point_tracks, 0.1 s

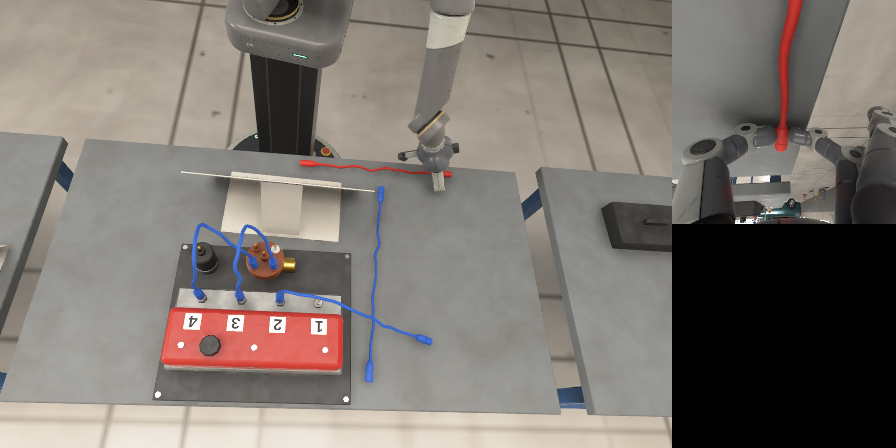R 318 -155 1273, 32 35 88, 3 -93 36, 11, tips 0 -20 157, 30 112 167, 0 14 160, -30 111 167. Base. Camera 1055, 11 -42 -90
0: (434.5, 153.0, 1.168)
1: (439.0, 177.0, 1.268)
2: (438.5, 168.1, 1.279)
3: (0.000, -0.020, 0.157)
4: (0.030, 0.112, 0.167)
5: (0.000, 0.014, 0.160)
6: (-0.030, 0.111, 0.167)
base: (0.000, 0.000, 0.000)

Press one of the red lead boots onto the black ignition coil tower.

0: (434.7, 152.5, 1.165)
1: (439.3, 175.1, 1.267)
2: (439.0, 169.3, 1.274)
3: (0.000, -0.004, 0.148)
4: (0.030, 0.104, 0.172)
5: (0.000, -0.013, 0.142)
6: (-0.030, 0.104, 0.172)
